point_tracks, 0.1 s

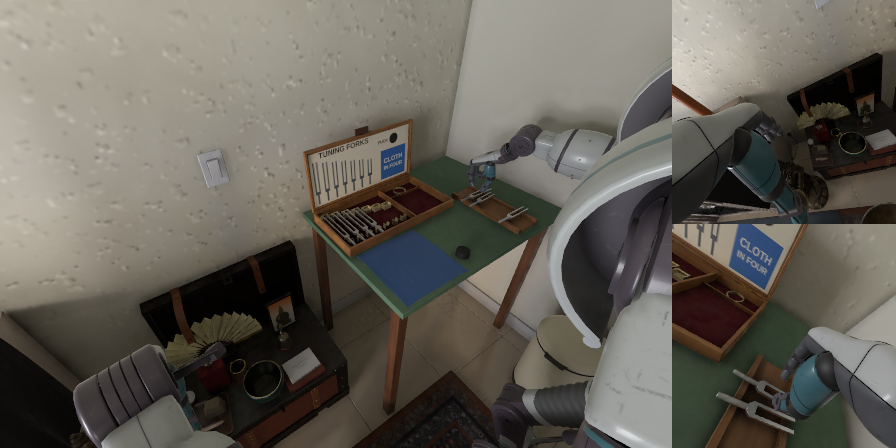R 565 -154 1267, 5 79 61, -50 -51 70, 12, tips 22 35 153, 23 81 155, 8 54 93. L -293 314 577, 5 79 61, 73 39 -56, 119, tips 21 13 152, 30 -130 154, 6 -130 154. Base. Camera 748, -5 -79 -61
0: (484.5, 156.5, 1.194)
1: (480.6, 186.0, 1.256)
2: (474.0, 182.6, 1.278)
3: (0.022, 0.035, 0.153)
4: (0.023, 0.081, 0.155)
5: (0.008, 0.054, 0.093)
10: (145.3, 362.2, 0.504)
11: (191.3, 425.3, 0.538)
12: (156.6, 371.9, 0.616)
13: (0.021, 0.013, 0.152)
14: (0.030, -0.130, 0.154)
15: (0.006, -0.130, 0.154)
base: (0.000, 0.000, 0.000)

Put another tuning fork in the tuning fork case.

0: (483.7, 159.4, 1.199)
1: (479.8, 188.6, 1.262)
2: (473.3, 185.0, 1.285)
3: (0.022, 0.036, 0.153)
5: (0.008, 0.054, 0.092)
10: (145.3, 362.2, 0.504)
11: (191.3, 425.3, 0.539)
12: (156.6, 371.9, 0.616)
